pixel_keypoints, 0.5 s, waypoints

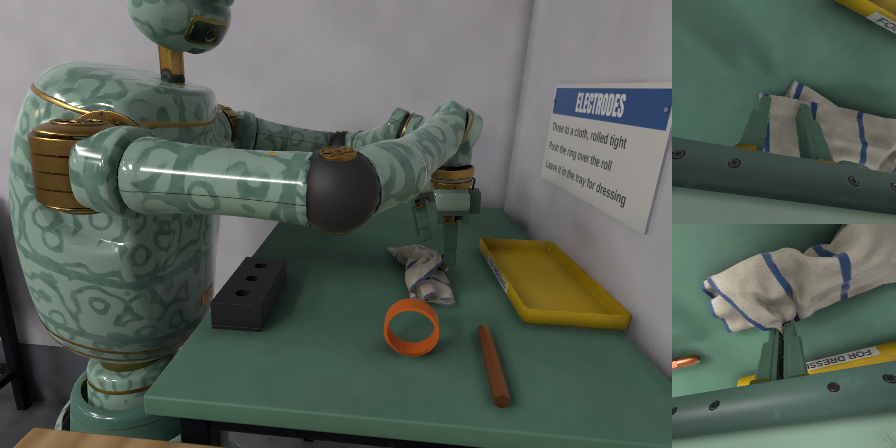R 191 53 743, 6 95 29, 17 -30 94, 3. L 178 16 907, 23 93 29, 6 28 -96, 28. Base. Camera 1184, 3 -95 -30

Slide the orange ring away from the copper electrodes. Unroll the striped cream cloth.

R613442500612551497611541503 L576446510590533508583523508 B500500500
